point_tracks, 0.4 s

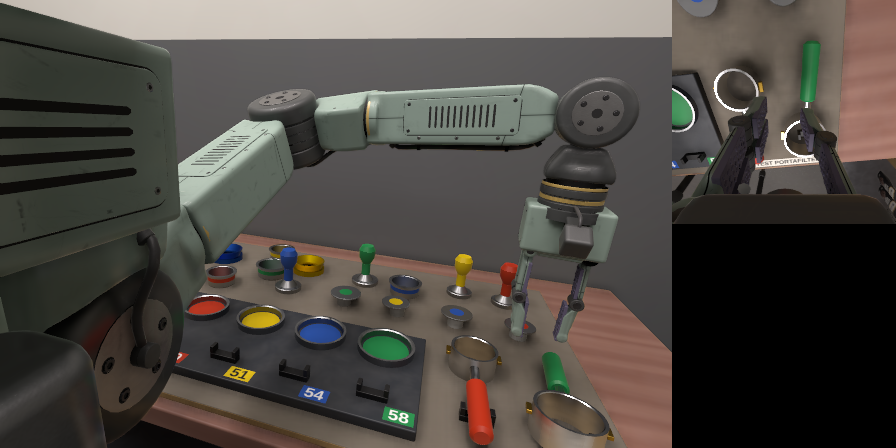R 254 120 450, -6 96 29, 91 17 -37, 35. Base. Camera 336, 6 -96 -27
0: (562.1, 227.4, 0.415)
1: (514.8, 313.5, 0.460)
2: (564.8, 325.3, 0.439)
base: (0.000, 0.000, 0.000)

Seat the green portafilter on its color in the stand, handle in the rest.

0: (590.2, 260.2, 0.411)
1: (540.6, 343.6, 0.457)
2: (592.5, 357.0, 0.435)
